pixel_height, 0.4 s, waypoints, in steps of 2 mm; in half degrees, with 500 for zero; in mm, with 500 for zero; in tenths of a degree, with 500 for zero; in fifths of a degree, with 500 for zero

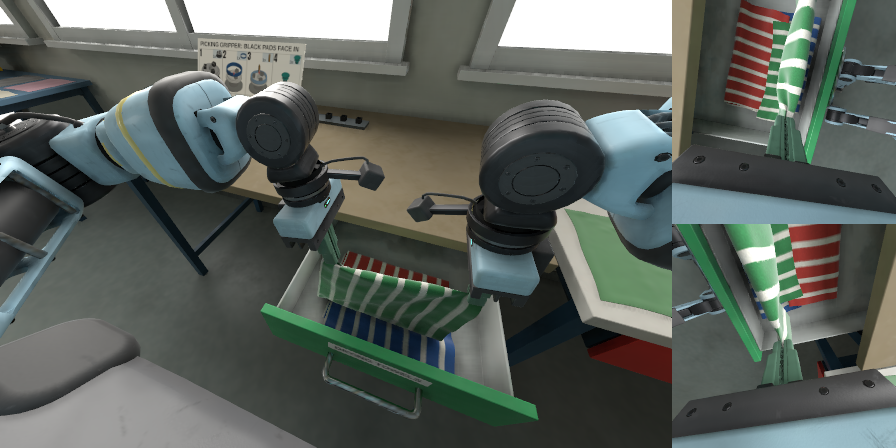R 200 294 154, 20 98 -7, 34 -1 94, 2. L -8 295 224, 24 97 -8, -34 0 -94, 2. Base. Head 20 45. Camera 1160, 0 71 71, 100 0 0

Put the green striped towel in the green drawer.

R463338410500500500501 L321292410500501500501
